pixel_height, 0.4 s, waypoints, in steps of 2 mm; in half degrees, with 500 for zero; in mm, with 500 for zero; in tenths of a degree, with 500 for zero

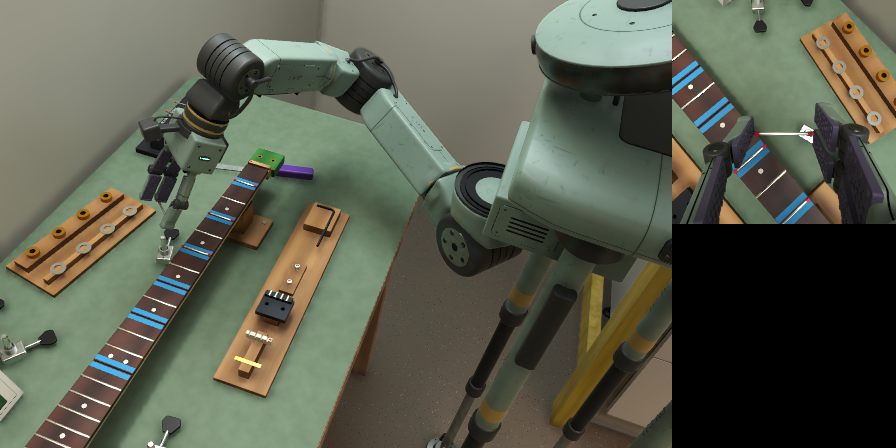R -206 674 689, -42 88 -22, -48 -1 88, 54. Base. Camera 1750, 6 71 70, 100 -9 0

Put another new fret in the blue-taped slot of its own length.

R166253529499438499498 B500500500
